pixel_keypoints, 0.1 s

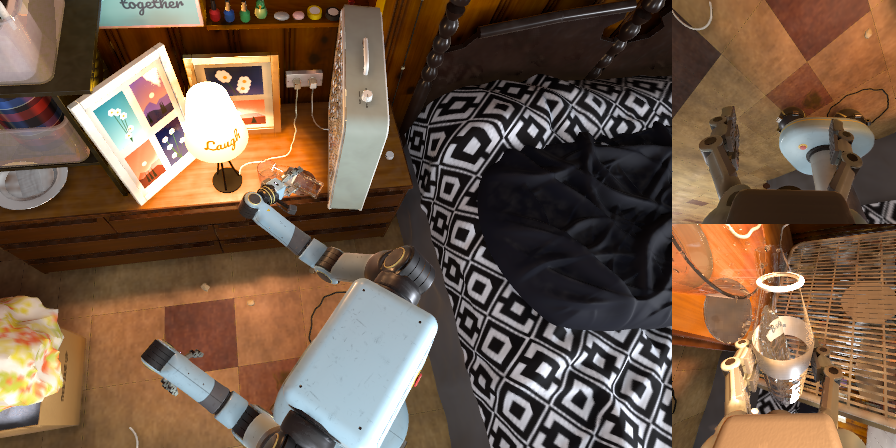R -135 -166 1475, 57 -47 68, 31 -64 -70, 58. L -468 465 1320, 3 50 86, 55 -73 41, 104. Camera 1942, 10 -42 -90

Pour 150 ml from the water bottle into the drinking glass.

R438449500458438497464418502 L337707500
